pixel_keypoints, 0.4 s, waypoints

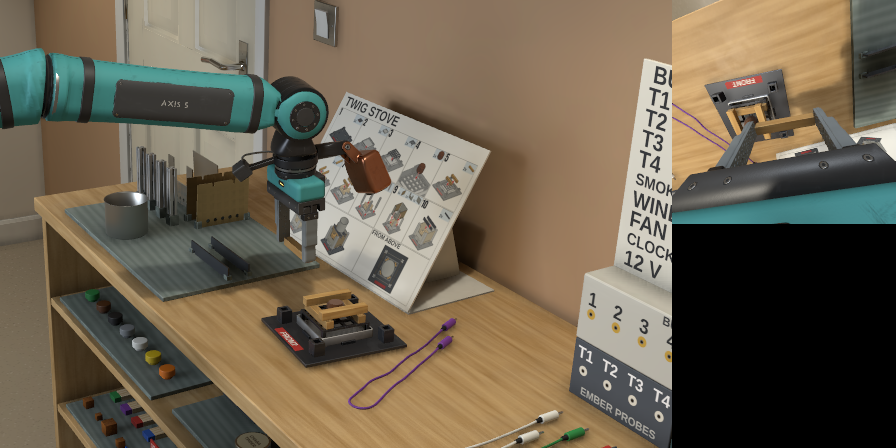R -64 31 1729, -1 92 39, -48 -35 80, 79. Base. Camera 795, 4 -93 -36

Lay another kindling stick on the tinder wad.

R482467470494591472468558468 B500500500
